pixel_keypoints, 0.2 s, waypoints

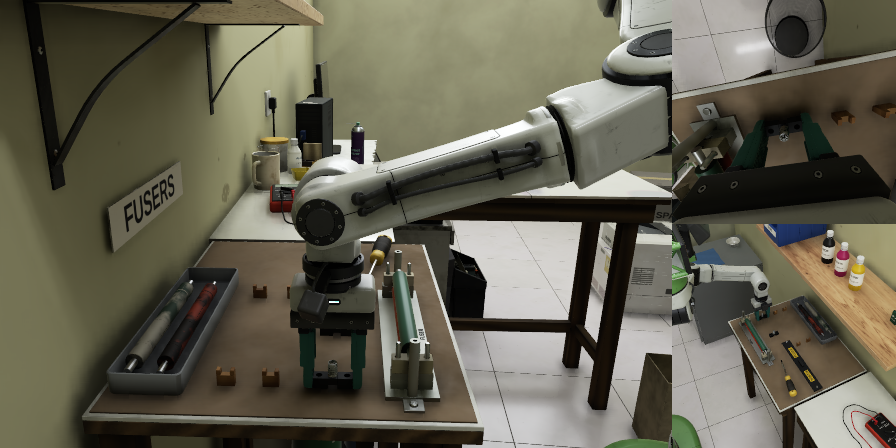R -4 181 678, 0 95 31, -100 -2 4, 47. Base. Camera 398, 0 -95 -31

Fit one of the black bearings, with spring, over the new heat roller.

R496567493520706494473704493 B500500500
